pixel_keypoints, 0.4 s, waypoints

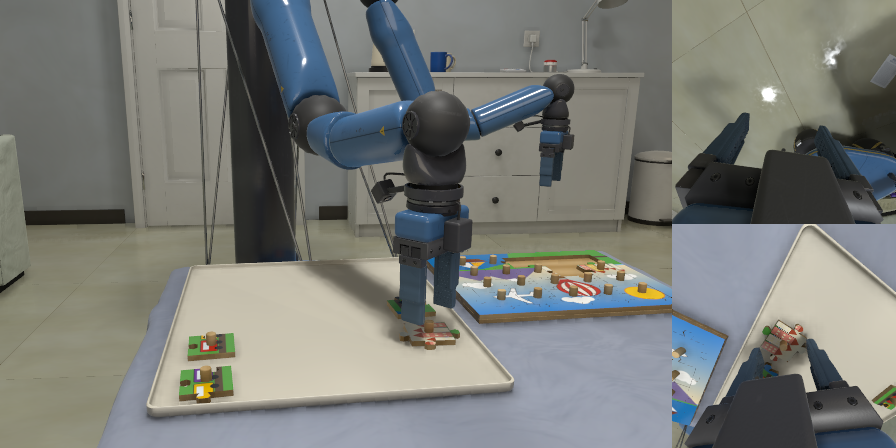R 117 101 747, 0 97 24, -66 18 -73, 62. L 550 -116 1535, 0 97 24, -53 20 -82, 94. Base. Camera 322, 0 -97 -24

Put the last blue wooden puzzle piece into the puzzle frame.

R596484502609610502574638501 L716361500 B500500500
